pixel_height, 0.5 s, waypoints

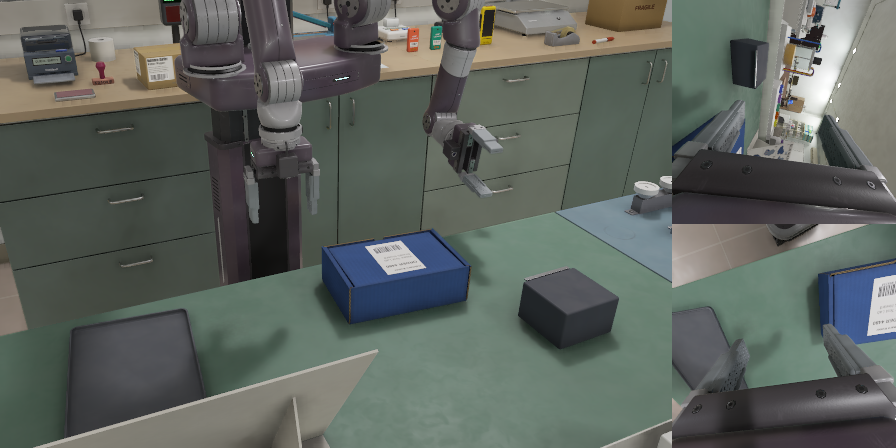R -88 492 991, 0 100 0, 94 0 33, 94. L 312 501 1191, 32 15 -93, 5 -99 -14, 94. Base. Camera 689, 0 46 89, 100 -1 0

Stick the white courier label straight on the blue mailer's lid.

done
